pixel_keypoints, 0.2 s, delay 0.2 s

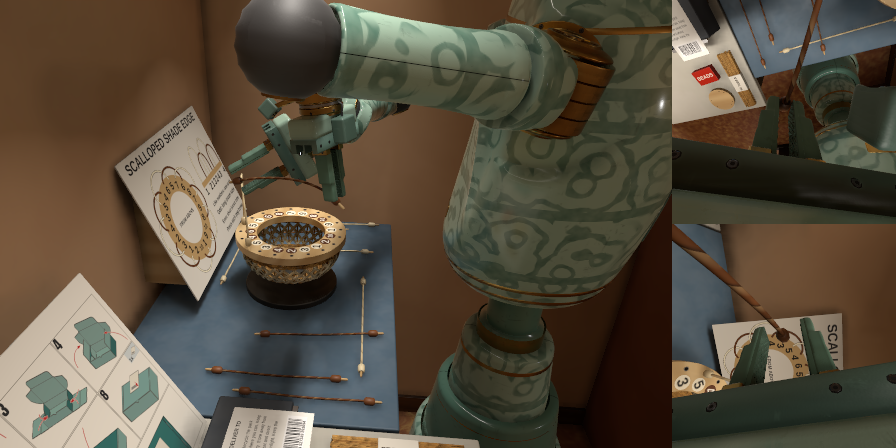R -161 -79 903, -86 51 -3, -43 -76 -48, 34. L -3 -50 799, 14 92 35, 55 -37 75, 12. Base. Camera 651, 3 -89 -46

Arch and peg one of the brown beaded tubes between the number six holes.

R466377501409437492403423510 L485332501501446495493453506
